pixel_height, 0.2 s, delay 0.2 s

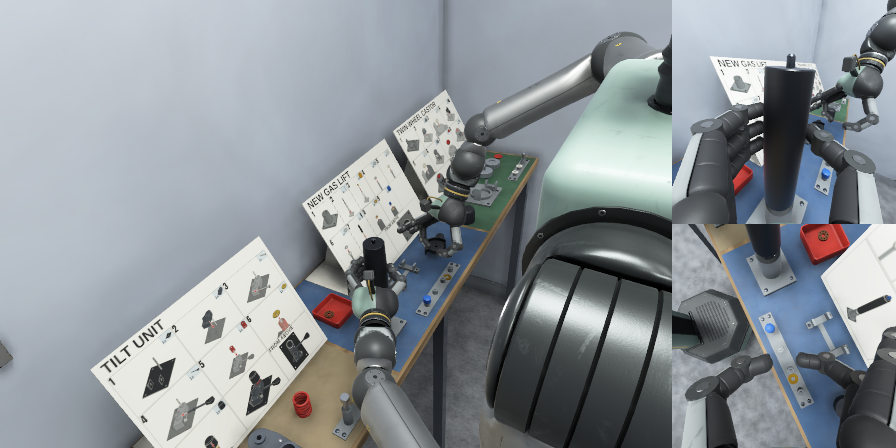R 158 696 900, -39 88 -25, -56 -1 83, 24, tips 0 -21 129, 23 103 129, 0 20 131, -23 103 129. L 12 632 772, 8 0 100, 100 0 -8, 42, tips 0 31 144, 23 -28 146, 0 -29 146, -23 -28 146. Base. Camera 828, -6 54 84, 99 12 0

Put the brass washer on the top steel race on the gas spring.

R438252109512475489504t500498500m500502500r500500500 L374269196500500500485t500459482i500525492m500523493r500525491 B500500500
